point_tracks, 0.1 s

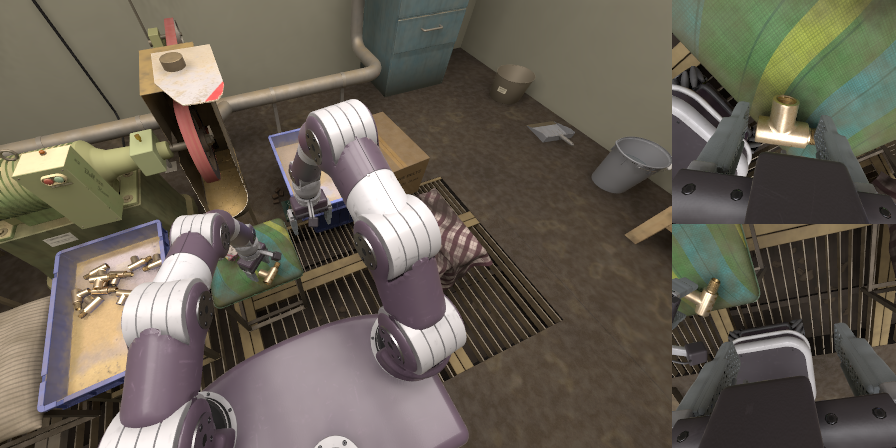R -75 0 848, 0 57 82, 92 -31 22, 94. L -270 160 980, 0 56 83, 38 -76 52, 66. Camera 1378, 0 -57 -82
0: (307.5, 197.8, 0.749)
1: (292.9, 228.9, 0.835)
2: (328.0, 217.2, 0.860)
10: (250.2, 252.0, 0.880)
11: (265.0, 258.1, 1.002)
12: (252.3, 278.7, 0.957)

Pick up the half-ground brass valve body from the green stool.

0: (307.4, 197.9, 0.749)
1: (292.8, 228.9, 0.835)
2: (327.9, 217.2, 0.860)
10: (252.4, 255.4, 0.900)
11: (266.5, 261.0, 1.021)
12: (254.2, 281.4, 0.976)
